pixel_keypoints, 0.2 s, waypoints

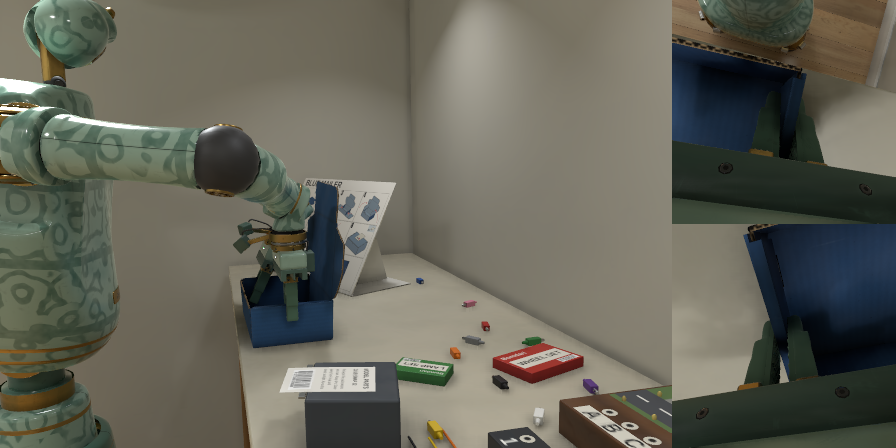R -82 164 1075, 3 99 14, -23 -13 97, 9. L -180 160 1284, -41 91 3, -23 -14 96, 8. Base. Camera 1165, -3 -99 -14

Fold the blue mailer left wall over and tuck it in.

R452539501455636504454632496 L440537501418610498419613503 B500500500
